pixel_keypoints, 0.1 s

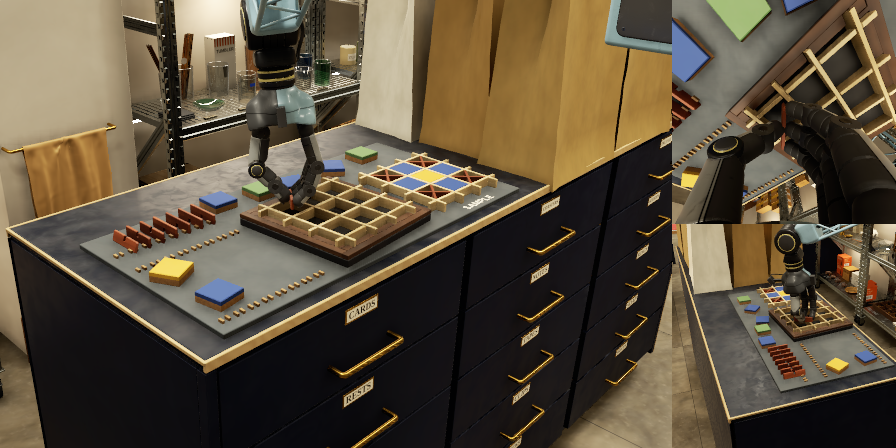R -77 -57 1294, 10 94 32, 99 -13 6, 0, tips 0 -12 175, 30 10 178, 0 10 178, -30 11 178. Base. Camera 574, 2 -91 -42

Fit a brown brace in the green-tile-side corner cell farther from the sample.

R447347503448452503460450502t500519490i500488495m500490496r500489495 B500500500
